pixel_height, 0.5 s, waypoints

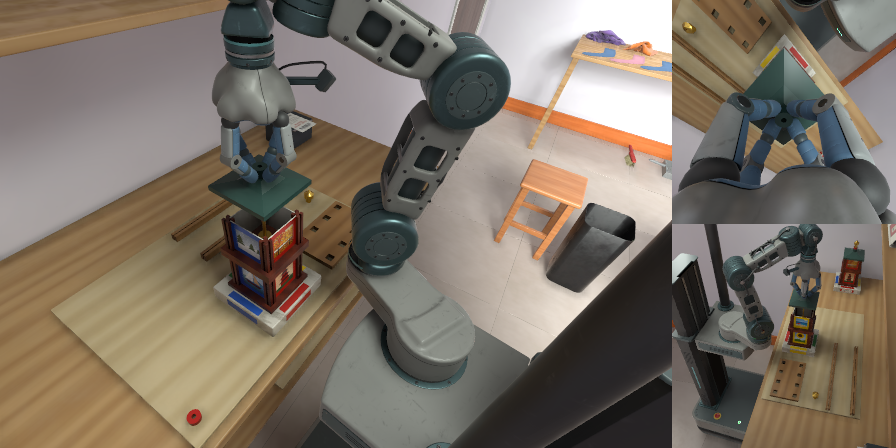R -94 325 463, 0 100 0, -55 0 -84, 18, tips 0 -19 156, 18 0 157, 0 18 157, -18 0 157. Base. Camera 655, 5 68 73, 100 -8 0

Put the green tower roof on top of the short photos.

R258169325500500500485t500518490i471500482m500472482r529500482 B500500500
